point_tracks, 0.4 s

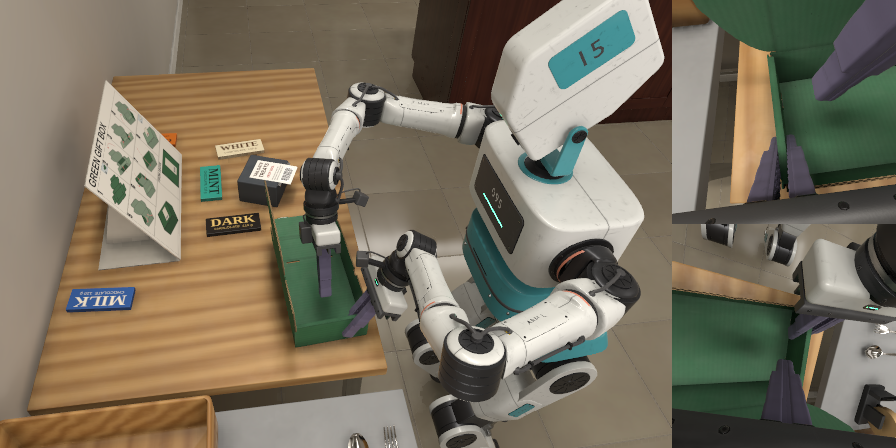R -23 139 1136, 3 90 43, 21 41 -89, 0. L 27 226 1165, -49 69 54, -23 -70 68, 9. Base. Camera 1018, 4 -70 -71
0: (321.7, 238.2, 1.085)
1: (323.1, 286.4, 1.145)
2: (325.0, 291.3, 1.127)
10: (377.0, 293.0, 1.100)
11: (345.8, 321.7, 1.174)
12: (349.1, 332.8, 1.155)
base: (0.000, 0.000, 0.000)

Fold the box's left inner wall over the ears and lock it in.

0: (312.3, 200.7, 1.150)
1: (310.9, 251.4, 1.197)
2: (308.2, 254.5, 1.179)
10: (376.3, 311.1, 1.071)
11: (344.9, 341.7, 1.141)
12: (347.4, 349.7, 1.127)
